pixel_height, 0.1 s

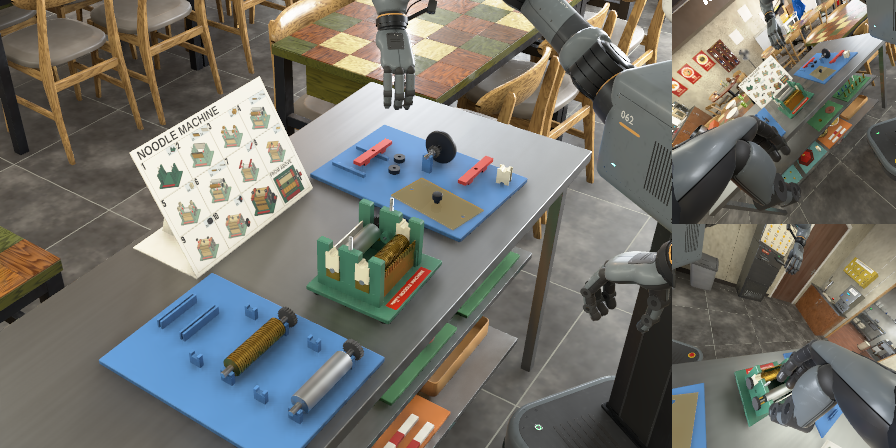R 134 829 1584, 0 100 1, 7 1 -100, 31, tips 17 23 123, 26 70 125, 6 70 125, -15 70 121. L 417 831 923, 1 100 1, 69 0 -73, 41, tips 16 -18 124, 26 -75 125, 6 -76 124, -15 -75 121. Base. Camera 1172, 0 59 81, 100 0 0

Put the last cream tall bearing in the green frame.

R401096343500500500500t500500500i500500500m500500500r500500500 L624311342500500500501t500500500i500500500r500500500 B500500438
